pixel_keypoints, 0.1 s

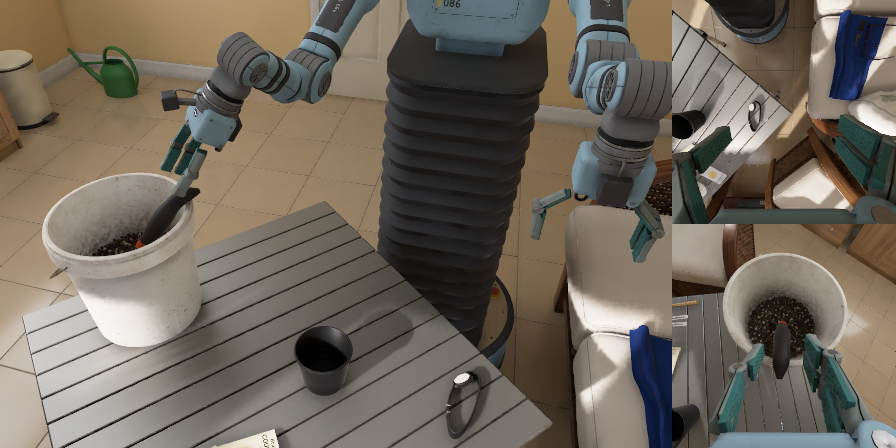R -264 -82 902, -55 71 45, -34 -68 65, 50. L 346 27 746, 1 77 63, 96 17 -22, 120. Camera 806, -1 -77 -63

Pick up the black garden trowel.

R365361511342465515335426514 L773421500
